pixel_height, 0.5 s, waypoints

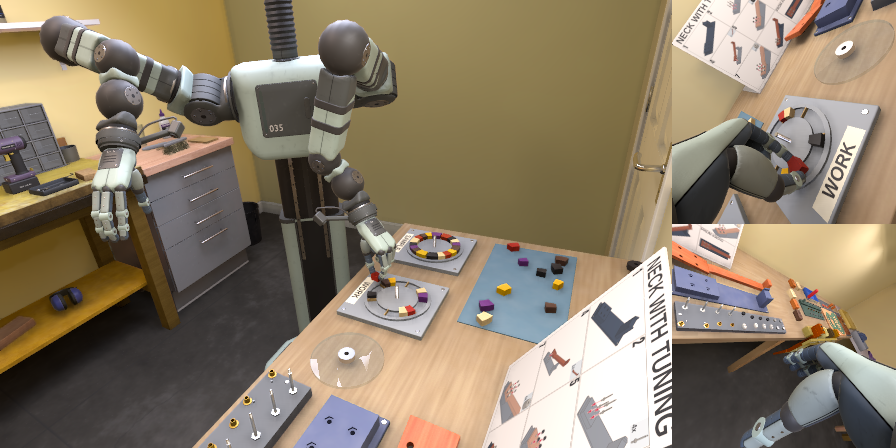R -356 254 602, 0 100 0, 1 0 -100, 81, tips 13 -10 103, 18 89 104, 3 90 105, -11 90 102. L 44 479 735, -1 100 -1, -62 0 79, 7, tips 13 -25 104, 13 -51 105, 5 -38 53, -8 -35 47. Base. Camera 526, -4 43 90, 100 9 0

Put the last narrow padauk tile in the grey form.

R133220272500500500500 L378278033510504505493t501487496i502512496m500500501r500501501 B500500500
